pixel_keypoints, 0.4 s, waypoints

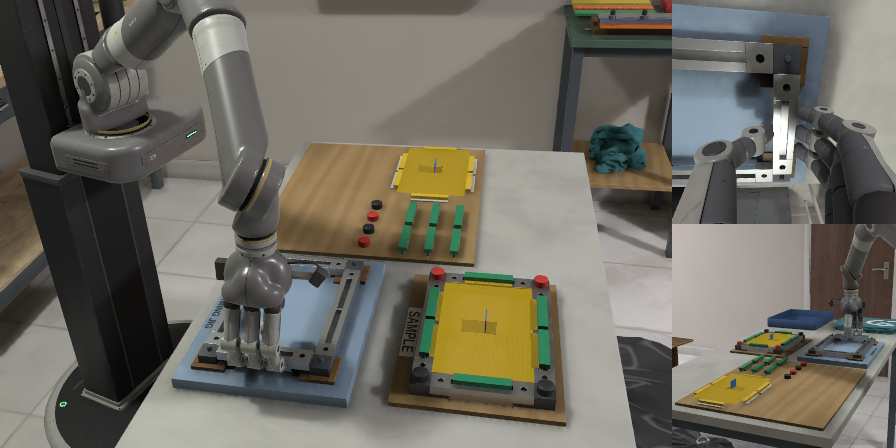R -111 192 1125, 2 89 46, -22 45 -87, 24, tips 0 -24 175, 30 23 178, 0 23 178, -30 23 177. Camera 782, -5 -86 -50

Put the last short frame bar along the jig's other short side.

R421592504431681498425698510t500520492i500488496m500490496r500488496
